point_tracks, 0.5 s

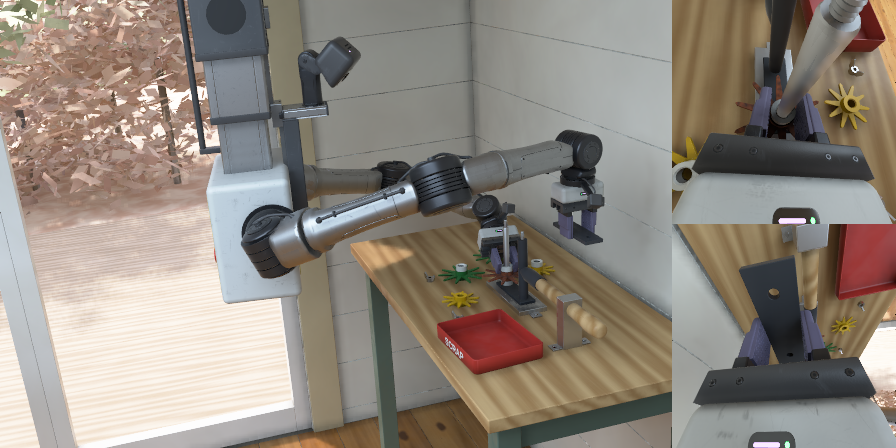R 507 11 1734, 9 94 34, -96 17 -20, 39. L 414 98 2004, 11 72 -68, -99 11 -4, 30. Base. Camera 868, -10 -94 -33
0: (576.5, 173.4, 1.694)
1: (588.9, 225.7, 1.740)
2: (563.4, 230.5, 1.728)
10: (493.6, 227.4, 2.086)
11: (495.4, 264.6, 2.003)
12: (515.8, 262.2, 2.005)
base: (0.000, 0.000, 0.000)

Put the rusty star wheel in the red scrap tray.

0: (576.3, 173.1, 1.694)
1: (586.6, 225.8, 1.739)
2: (565.5, 229.8, 1.729)
10: (493.0, 207.0, 2.068)
11: (500.9, 243.0, 1.986)
12: (509.2, 242.0, 1.987)
